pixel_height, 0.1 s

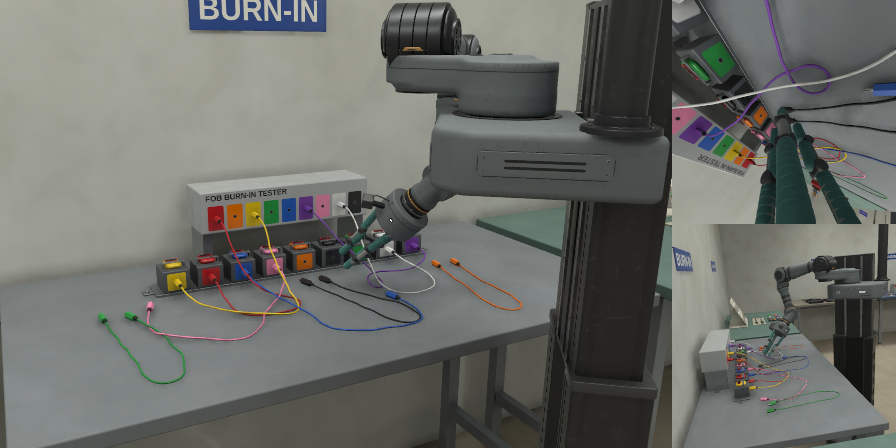R 35 459 1395, -62 69 37, 58 73 -36, 28. Base. Camera 526, 0 26 96, 100 0 0

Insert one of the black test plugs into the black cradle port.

R351265046500500499500 B500500500
